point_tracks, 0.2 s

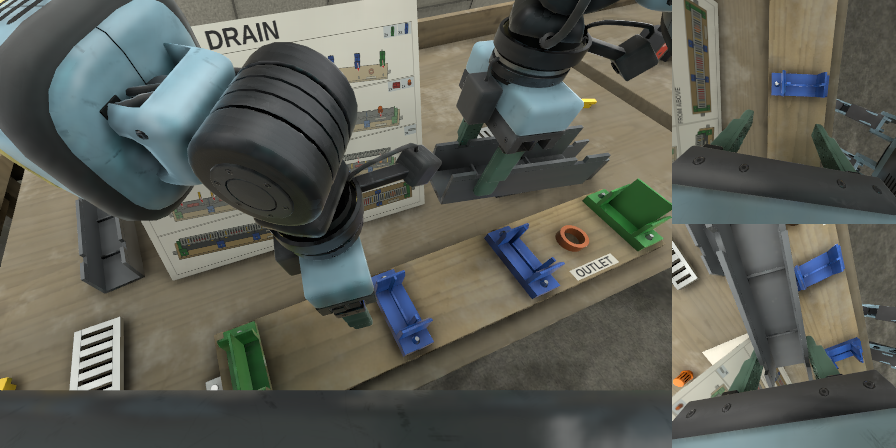R 169 -71 367, 0 55 83, 17 82 -55, 56. L 17 61 333, 22 51 83, 19 82 -55, 82. Base. Head 0 56. Camera 418, 0 -56 -83
0: (523.8, 68.4, 0.267)
1: (460.3, 143.9, 0.388)
2: (486.6, 188.1, 0.347)
10: (322.3, 222.9, 0.233)
11: (361.2, 323.3, 0.305)
12: (340.9, 238.8, 0.361)
base: (0.000, 0.000, 0.000)
head: (0.000, 0.978)

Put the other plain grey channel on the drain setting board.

0: (522.9, 101.2, 0.239)
1: (454.7, 175.5, 0.356)
2: (483.6, 219.5, 0.321)
10: (258.0, 206.4, 0.230)
11: (302.9, 317.4, 0.299)
12: (303.4, 231.4, 0.356)
head: (-0.003, 0.978)
